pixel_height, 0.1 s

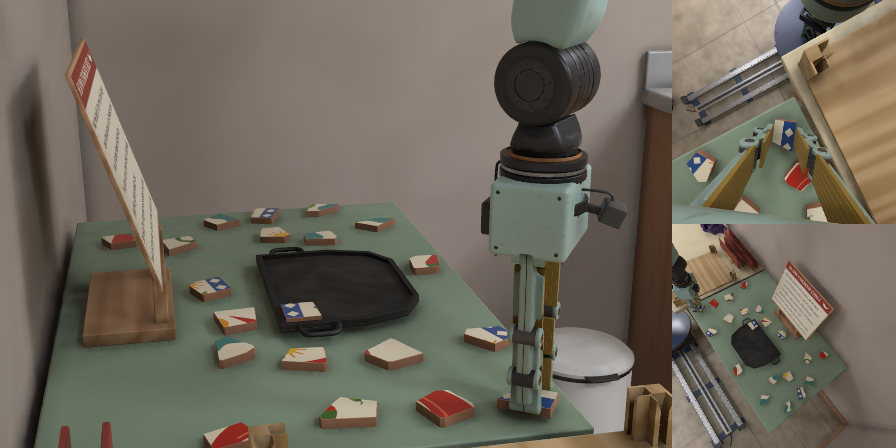R 214 503 999, 0 100 0, -42 0 -91, 41. Base. Camera 539, 0 30 95, 100 1 0

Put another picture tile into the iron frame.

R528356063500502500495 B500500500
